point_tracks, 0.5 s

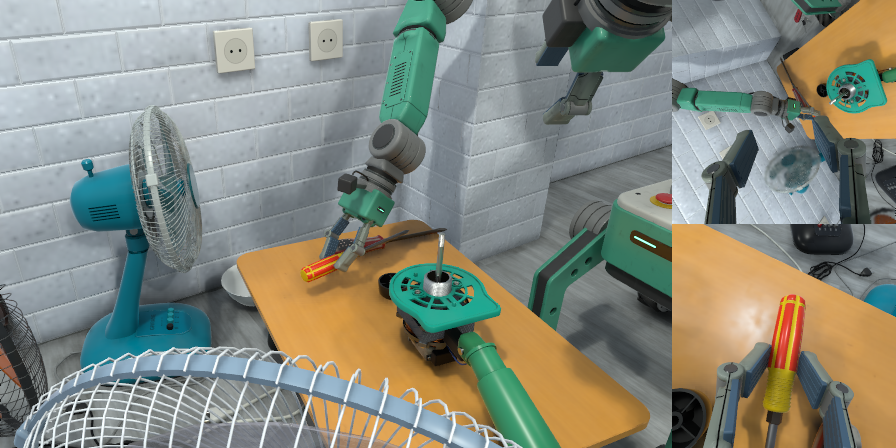R -2 60 956, -48 87 -2, -63 -33 70, 26. L 214 -137 559, -4 26 97, 3 97 -26, 52. Base. Camera 788, 0 -89 -46
0: (368.5, 196.3, 0.958)
1: (342.7, 264.0, 0.939)
2: (325.4, 253.6, 0.972)
10: (616.5, 7.8, 0.443)
11: (558.0, 117.4, 0.550)
12: (548.7, 51.3, 0.568)
base: (0.000, 0.000, 0.000)

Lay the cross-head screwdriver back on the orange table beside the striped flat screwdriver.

0: (368.3, 206.4, 0.964)
1: (336.1, 270.0, 0.958)
2: (328.8, 264.9, 0.973)
10: (616.5, 8.1, 0.443)
11: (558.1, 117.5, 0.550)
12: (548.8, 51.5, 0.569)
